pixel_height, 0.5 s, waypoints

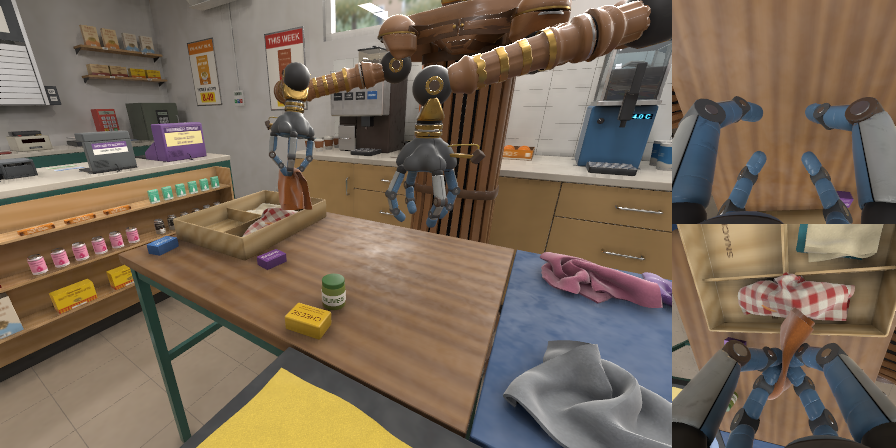R -149 185 960, -11 98 -17, 97 14 18, 6, tips 0 -13 175, 12 2 175, 1 12 174, -11 -3 174. L 204 242 703, 0 100 0, 19 0 -98, 81, tips 0 50 179, 50 0 178, 0 -50 179, -50 0 179. Base. Camera 391, -1 36 93, 100 2 0

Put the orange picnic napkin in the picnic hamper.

R244171202500500501494t500508494i486498491m499487492r513503492 L420212149500500500501t500500500i500500500m500500500r500500500 B500500500
